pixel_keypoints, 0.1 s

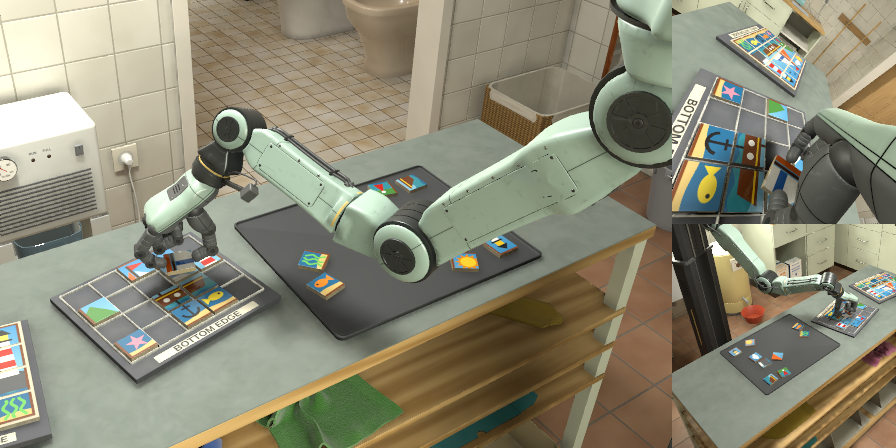R -268 67 1369, -2 80 60, -94 19 -28, 25, tips 23 26 129, 22 86 131, 8 54 76, -13 52 67. Base. Camera 891, 4 -82 -57

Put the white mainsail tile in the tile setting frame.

R327475496343558495326565495t500509497i501492498m500500500r500500500 B500500500
